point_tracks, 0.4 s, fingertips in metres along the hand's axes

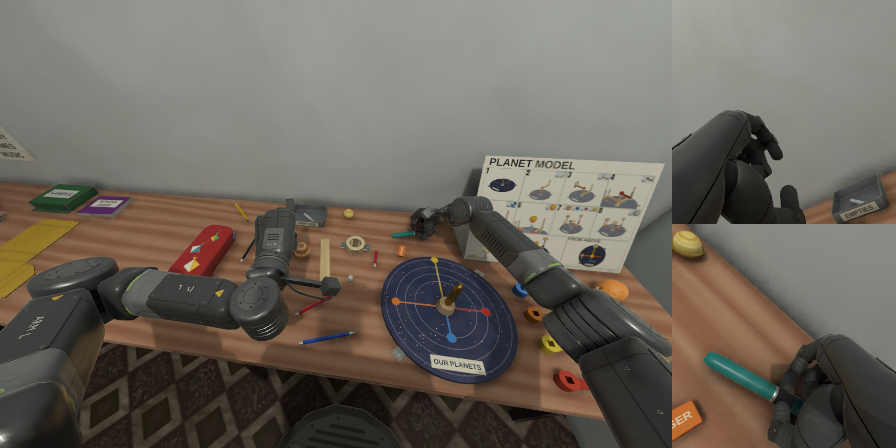R 272 34 759, -16 72 67, -17 -69 70, 4, tips 17 33 108, 20 59 109, 7 45 63, -10 43 56, -21 42 51. L -97 2 510, 0 -8 100, 4 100 8, 17, tips 17 -25 106, 17 -69 108, 6 -43 74, -10 -40 66, -21 -39 60. Head 9 38. Camera 554, -2 -71 -70
0: (431.1, 205.6, 0.678)
1: (416.8, 235.6, 0.750)
2: (413.9, 230.5, 0.767)
3 thumb: (0.017, 0.033, 0.108)
4 index: (0.020, 0.059, 0.109)
5 middle: (0.007, 0.045, 0.063)
6 ring: (-0.010, 0.043, 0.056)
7 little: (-0.021, 0.042, 0.051)
10: (279.5, 229.7, 0.391)
11: (292.8, 231.9, 0.512)
12: (292.0, 215.9, 0.509)
13 thumb: (0.017, -0.025, 0.106)
14 index: (0.017, -0.069, 0.108)
15 middle: (0.006, -0.043, 0.074)
16 ring: (-0.010, -0.040, 0.066)
17 little: (-0.021, -0.039, 0.060)
head: (0.150, 0.658)

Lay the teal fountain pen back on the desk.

0: (431.2, 205.5, 0.678)
1: (417.2, 236.0, 0.749)
2: (413.6, 230.0, 0.768)
3 thumb: (0.017, 0.029, 0.108)
4 index: (0.018, 0.062, 0.109)
10: (279.5, 229.7, 0.391)
11: (292.8, 231.9, 0.512)
12: (291.9, 215.9, 0.509)
14 index: (0.017, -0.070, 0.107)
15 middle: (0.006, -0.044, 0.074)
17 little: (-0.021, -0.039, 0.059)
